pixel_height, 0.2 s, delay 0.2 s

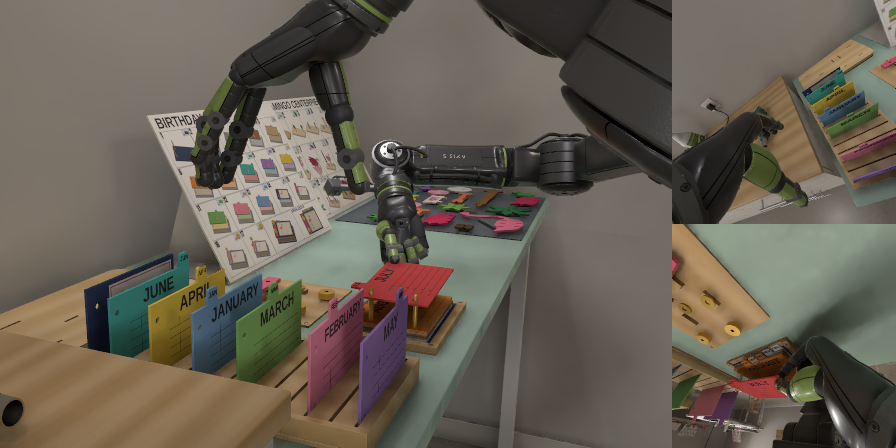R 94 293 1003, -3 9 -100, 18 98 8, 0, tips 15 41 124, 16 53 125, 7 45 62, -10 43 56, -22 41 51. L -37 91 559, 0 100 0, 96 0 -29, 96, tips 15 12 123, 21 -106 124, 4 -106 125, -13 -107 122, -28 -104 102. Base. Camera 331, 0 23 97, 100 -2 0

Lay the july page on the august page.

R394268028t505525489i505476487m500499501r500499500l501500500 L287174240 B500500500
